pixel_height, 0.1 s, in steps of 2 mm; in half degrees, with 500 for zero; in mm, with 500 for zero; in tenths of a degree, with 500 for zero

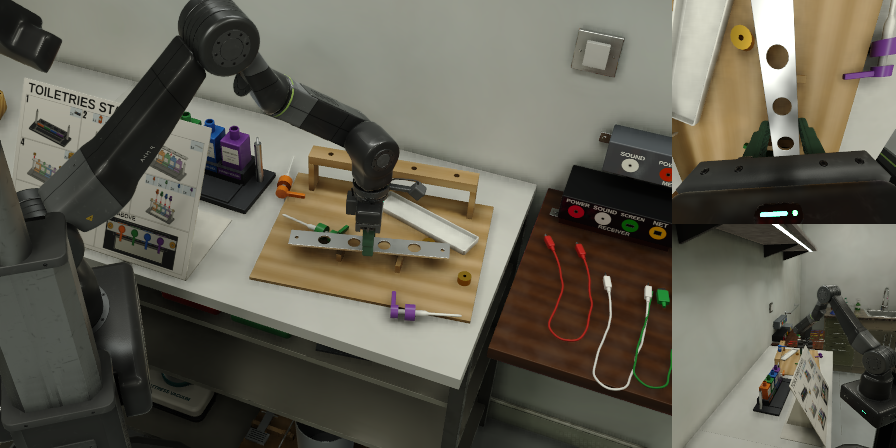R 74 1197 1262, 0 100 0, -11 0 -99, 40. Base. Camera 2095, 1 67 74, 100 -1 0

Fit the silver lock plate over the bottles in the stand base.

R356223462500502500495 B500500500
